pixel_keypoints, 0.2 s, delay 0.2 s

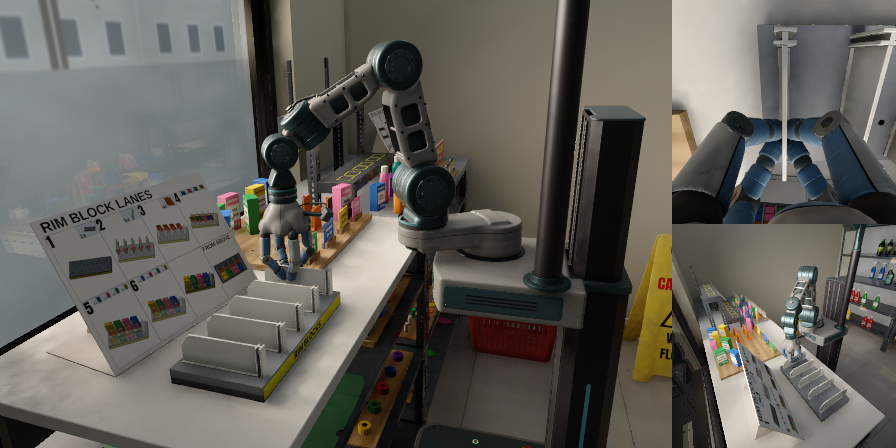R -102 104 1143, 5 96 29, -91 16 -39, 3, tips 0 -11 156, 12 0 157, 0 12 156, -11 0 156. Base. Camera 1395, -4 -95 -31

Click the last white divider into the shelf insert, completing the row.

R448498503456575502449577504t500527482i461499467m502463471r536499470 B500500500
